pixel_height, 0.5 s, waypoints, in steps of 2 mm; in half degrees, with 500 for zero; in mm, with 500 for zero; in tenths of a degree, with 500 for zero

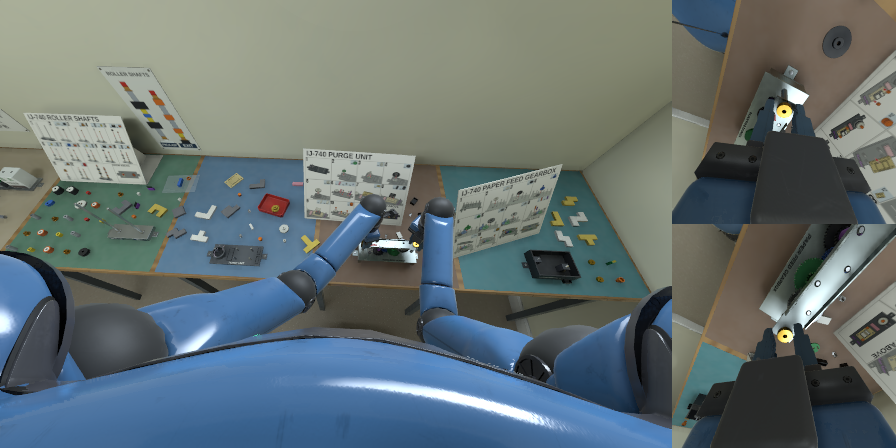R 293 807 378, 0 100 0, -69 0 73, 28. L 106 807 389, 0 100 0, -25 0 97, 28. Base. Camera 1726, 0 87 50, 100 0 0

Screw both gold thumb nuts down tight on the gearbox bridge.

R416243459500523500472 L364240460500523500472 B500500500
